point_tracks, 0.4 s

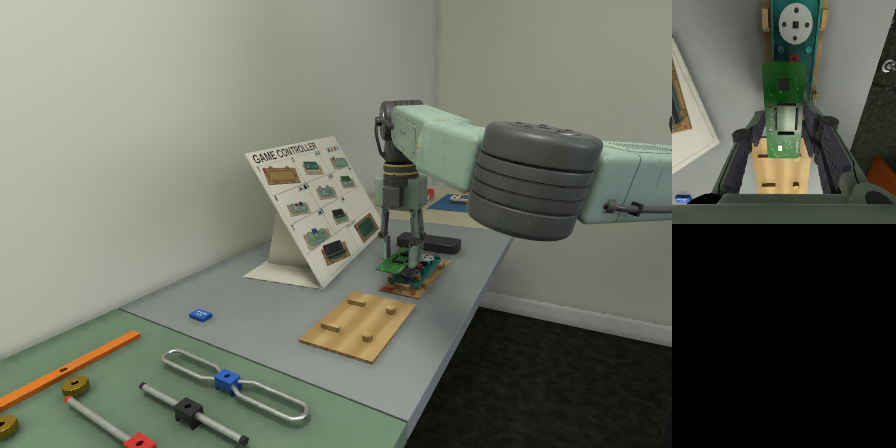R 123 55 753, 4 96 27, 86 11 -51, 46. Base. Camera 342, -4 -96 -28
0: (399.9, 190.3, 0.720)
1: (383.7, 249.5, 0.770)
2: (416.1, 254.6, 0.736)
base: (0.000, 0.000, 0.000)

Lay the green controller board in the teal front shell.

0: (417.4, 190.3, 0.766)
1: (402.6, 246.3, 0.815)
2: (431.1, 250.5, 0.784)
